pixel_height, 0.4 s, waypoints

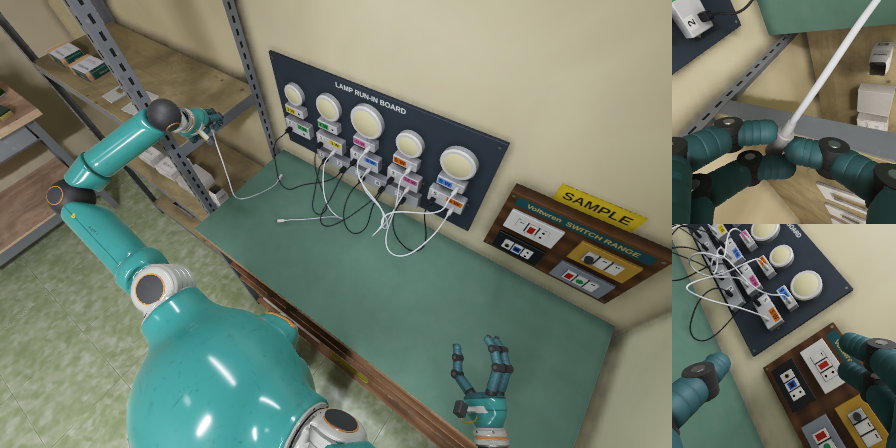R 240 765 179, 2 -7 100, 52 -85 -7, 79, tips 0 -48 146, 12 47 147, -12 48 147. L -420 654 797, 4 74 67, -77 46 -45, 0, tips 0 9 130, 12 -12 132, -12 1 128. Base. Camera 1024, -6 83 55, 100 7 0

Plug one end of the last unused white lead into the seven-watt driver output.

R473347259500500500501t500500500i500500500m500500500 L223109472501510493500t500491494i500512494m500502499 B500500500
